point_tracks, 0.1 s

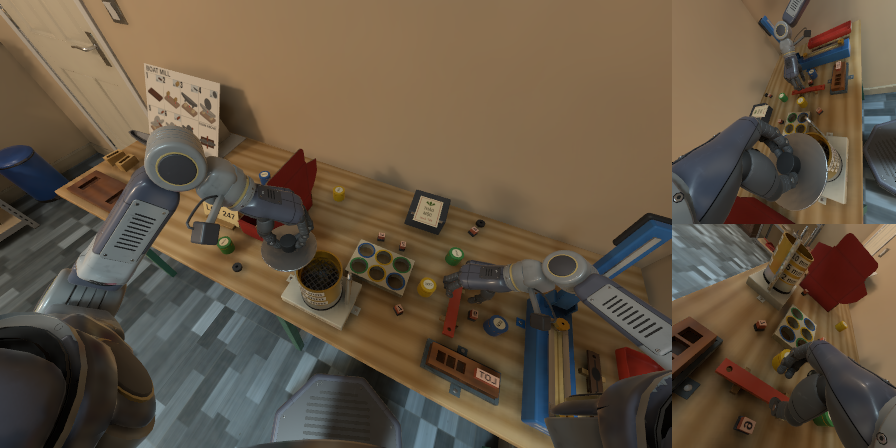R 326 186 658, 0 60 80, -90 -34 26, 36, tips 15 23 124, 23 72 125, 6 74 125, -10 40 65, -21 39 59. L -92 34 498, -1 61 79, -97 17 -14, 24, tips 15 -25 124, 24 -64 126, 6 -64 125, -10 -43 56, -22 -42 51. Base. Camera 712, 0 -60 -80
0: (482.2, 274.4, 0.562)
1: (472.0, 299.3, 0.651)
2: (449.9, 290.4, 0.665)
3: (0.015, 0.023, 0.124)
4: (0.023, 0.072, 0.125)
5: (0.006, 0.074, 0.125)
6: (-0.010, 0.040, 0.065)
7: (-0.021, 0.039, 0.059)
10: (277.5, 198.0, 0.403)
11: (276.7, 242.3, 0.495)
12: (299.0, 238.2, 0.501)
13: (0.015, -0.025, 0.124)
14: (0.024, -0.064, 0.126)
15: (0.006, -0.064, 0.125)
16: (-0.010, -0.043, 0.056)
17: (-0.022, -0.042, 0.051)
base: (0.000, 0.000, 0.000)

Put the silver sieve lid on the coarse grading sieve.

0: (482.3, 274.4, 0.562)
1: (473.8, 300.0, 0.650)
2: (448.3, 289.7, 0.666)
3: (0.015, 0.017, 0.124)
4: (0.023, 0.076, 0.125)
5: (0.006, 0.077, 0.125)
6: (-0.010, 0.041, 0.066)
7: (-0.022, 0.039, 0.059)
10: (304.4, 195.0, 0.407)
11: (302.8, 238.6, 0.501)
12: (317.1, 235.9, 0.505)
13: (0.017, -0.053, 0.115)
14: (0.021, -0.048, 0.120)
15: (0.006, -0.051, 0.120)
16: (-0.011, -0.043, 0.056)
17: (-0.021, -0.041, 0.052)
